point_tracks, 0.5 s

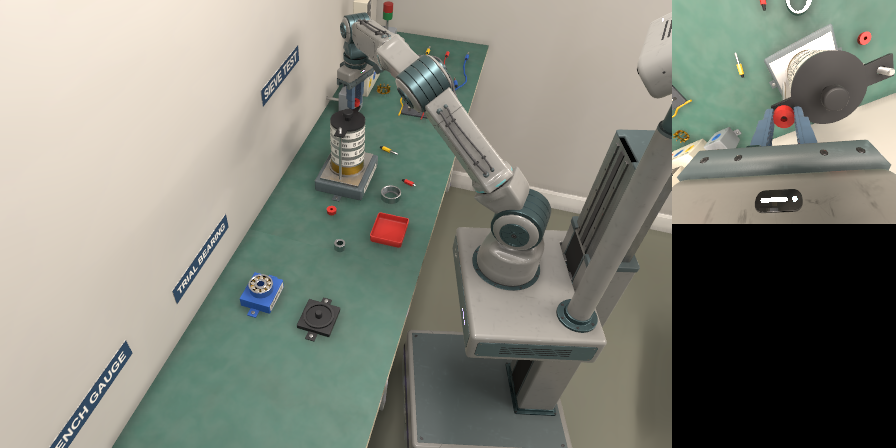R 55 -355 1591, 0 70 72, -63 56 -54, 26. Base. Camera 1927, -1 -70 -71
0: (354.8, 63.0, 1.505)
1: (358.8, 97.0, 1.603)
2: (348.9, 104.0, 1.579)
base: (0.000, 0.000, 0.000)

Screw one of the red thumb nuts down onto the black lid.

0: (354.7, 63.7, 1.504)
1: (362.6, 98.4, 1.600)
2: (344.9, 104.0, 1.581)
